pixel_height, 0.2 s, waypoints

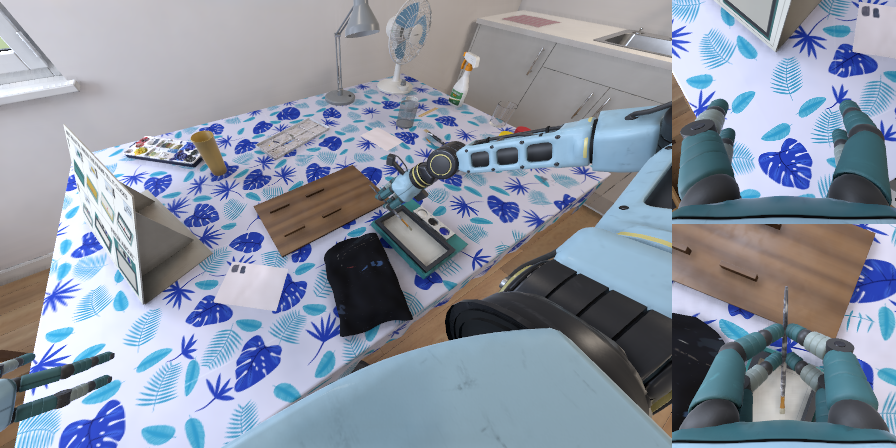R 143 481 468, -44 85 30, 56 0 83, 0, tips 19 -7 130, 19 9 130, -19 8 131, -19 -9 131. L -456 444 35, -1 86 50, 100 0 2, 112, tips 19 66 131, 19 -66 131, -19 -66 131, -19 66 131. Base. Head -26 52. Camera 566, 0 79 61, 100 0 0

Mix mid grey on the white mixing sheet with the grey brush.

R381197085499499499500t500510496i500483491m500480489r500518491 L061370121500500500500 B500500499 E499500
